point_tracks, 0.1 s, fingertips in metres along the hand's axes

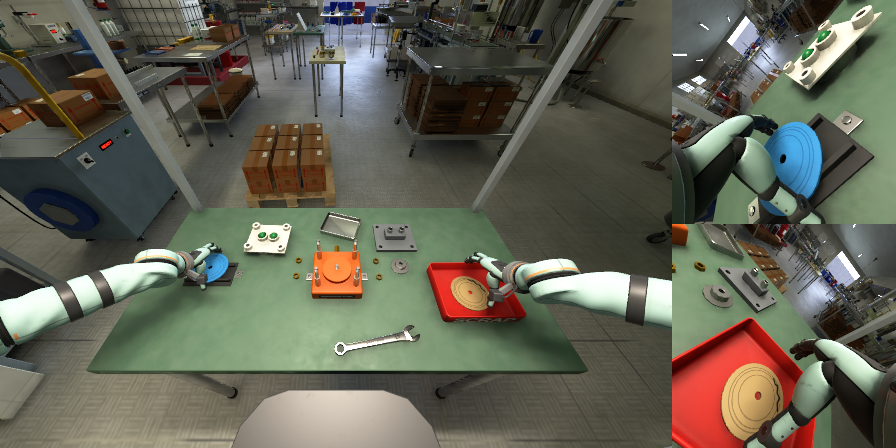R 374 154 592, 1 69 73, -1 -73 69, 81, tips 13 -23 96, 18 102 96, 3 102 98. L -376 136 681, 0 65 76, 0 76 -65, 81, tips 13 24 96, 18 -102 96, 3 -103 97. Base. Head 0 42. Camera 600, 0 -69 -73
0: (500.7, 254.6, 0.505)
1: (485.4, 299.4, 0.557)
2: (468.5, 264.8, 0.626)
3 thumb: (0.013, -0.023, 0.096)
4 index: (0.018, 0.102, 0.096)
5 middle: (0.003, 0.102, 0.098)
10: (192.0, 245.4, 0.590)
11: (205.1, 283.4, 0.649)
12: (216.8, 253.8, 0.714)
13 thumb: (0.013, 0.024, 0.096)
14 index: (0.018, -0.102, 0.096)
15 middle: (0.003, -0.103, 0.097)
base: (0.000, 0.000, 0.000)
head: (0.001, 0.733)

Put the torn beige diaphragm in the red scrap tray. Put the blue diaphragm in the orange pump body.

0: (500.9, 254.5, 0.504)
1: (485.6, 299.3, 0.557)
2: (468.7, 264.7, 0.626)
3 thumb: (0.012, -0.023, 0.096)
4 index: (0.017, 0.102, 0.096)
10: (191.4, 247.9, 0.587)
11: (204.6, 285.7, 0.646)
12: (216.3, 255.8, 0.711)
13 thumb: (0.013, 0.025, 0.095)
15 middle: (0.004, -0.103, 0.097)
